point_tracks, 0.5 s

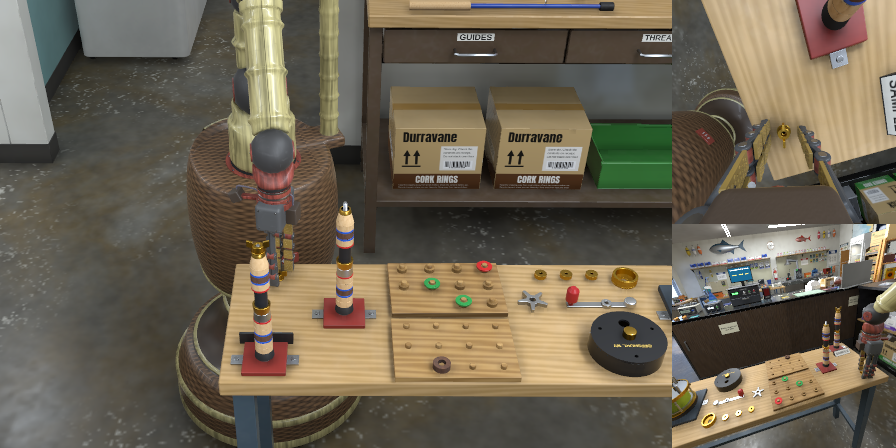R -116 91 1789, 0 81 58, -27 56 -78, 44. Base. Camera 1153, 0 -81 -59
0: (274.9, 219.6, 1.719)
1: (282.4, 258.6, 1.814)
2: (272.4, 277.5, 1.764)
base: (0.000, 0.000, 0.000)

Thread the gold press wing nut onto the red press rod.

0: (274.9, 219.7, 1.719)
1: (279.8, 263.6, 1.800)
2: (275.1, 272.4, 1.777)
